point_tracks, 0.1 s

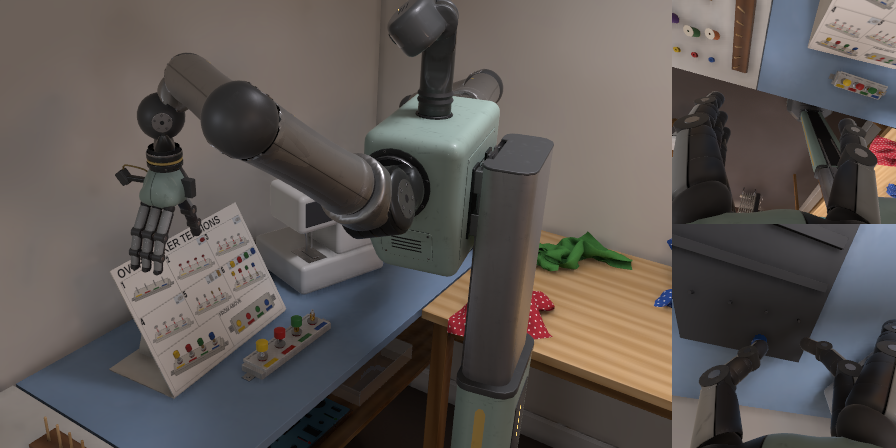R 217 -52 2339, -3 91 42, -26 40 -88, 37, tips 0 -28 145, 23 102 129, 0 26 146, -23 100 131. L -286 36 1351, -2 90 43, 40 -39 83, 126, tips 0 76 145, 23 -74 147, 0 -74 147, -23 -74 147. Base. Camera 1047, 2 -90 -43
0: (409.4, 168.6, 2.288)
1: (408.5, 202.1, 2.364)
2: (405.0, 209.3, 2.314)
3: (0.000, -0.028, 0.145)
4: (0.023, 0.102, 0.129)
5: (0.000, 0.026, 0.146)
6: (-0.023, 0.100, 0.131)
10: (165.7, 180.0, 1.299)
11: (194.1, 227.4, 1.411)
12: (145.7, 261.6, 1.290)
13: (0.000, 0.076, 0.145)
14: (0.023, -0.074, 0.147)
15: (0.000, -0.074, 0.147)
16: (-0.023, -0.074, 0.147)
base: (0.000, 0.000, 0.000)

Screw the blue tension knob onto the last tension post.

0: (402.7, 166.9, 2.331)
1: (402.1, 199.7, 2.408)
2: (398.6, 206.9, 2.359)
4: (0.023, 0.102, 0.130)
5: (0.000, 0.027, 0.146)
6: (-0.023, 0.103, 0.129)
10: (165.4, 180.1, 1.299)
11: (194.0, 227.5, 1.411)
12: (145.5, 261.8, 1.290)
